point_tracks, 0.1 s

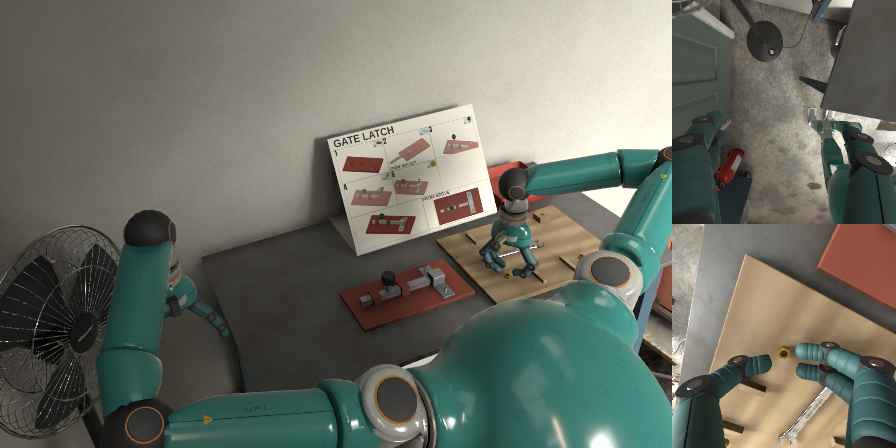R 399 112 1438, 8 83 55, -77 -30 57, 23, tips 0 -21 129, 12 19 131, -12 19 131. L -260 209 1045, 7 83 55, 86 -33 40, 126, tips 0 75 145, 12 -74 147, -12 -74 147. Base. Camera 942, -7 -83 -55
0: (510.6, 228.5, 1.372)
1: (515.1, 274.6, 1.425)
2: (498.1, 268.2, 1.450)
3: (0.000, -0.021, 0.129)
4: (0.012, 0.019, 0.131)
5: (-0.012, 0.019, 0.131)
10: (165.9, 292.1, 0.979)
11: (221.5, 329.4, 1.074)
12: (138.9, 365.0, 1.017)
13: (0.000, 0.075, 0.145)
14: (0.012, -0.074, 0.147)
15: (-0.012, -0.074, 0.147)
base: (0.000, 0.000, 0.000)

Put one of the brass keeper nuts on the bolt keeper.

0: (510.5, 232.8, 1.377)
1: (515.3, 278.4, 1.431)
2: (497.8, 272.2, 1.455)
3: (0.000, -0.021, 0.130)
4: (0.012, 0.020, 0.131)
5: (-0.012, 0.020, 0.131)
